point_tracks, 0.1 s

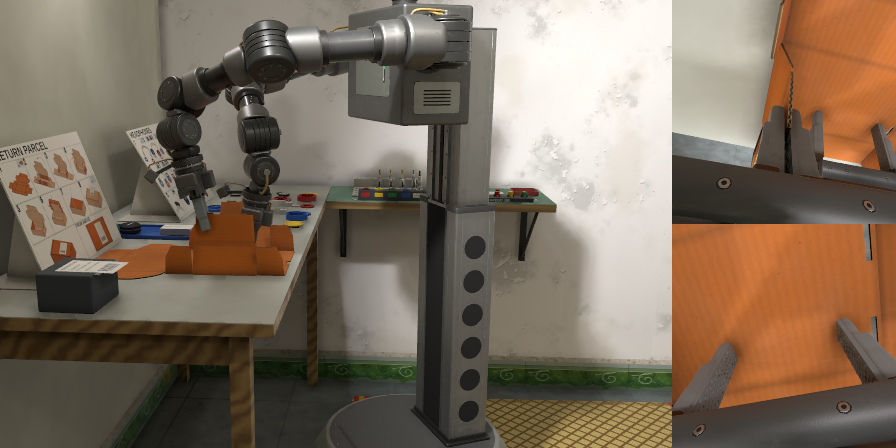R -211 70 1717, -18 96 22, 4 -22 98, 91. L -287 1 1589, 24 95 19, 5 -21 98, 2. Base. Camera 459, 0 -98 -22
0: (254.4, 203.8, 1.690)
1: (242.4, 258.5, 1.663)
2: (250.1, 246.6, 1.771)
10: (189.4, 170.8, 1.566)
11: (205.7, 222.4, 1.600)
12: (203.4, 224.5, 1.578)
base: (0.000, 0.000, 0.000)

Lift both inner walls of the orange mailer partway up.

0: (253.5, 210.2, 1.692)
1: (242.3, 265.3, 1.667)
2: (250.2, 252.0, 1.776)
10: (187.6, 179.3, 1.563)
11: (204.2, 230.7, 1.597)
12: (202.2, 232.8, 1.577)
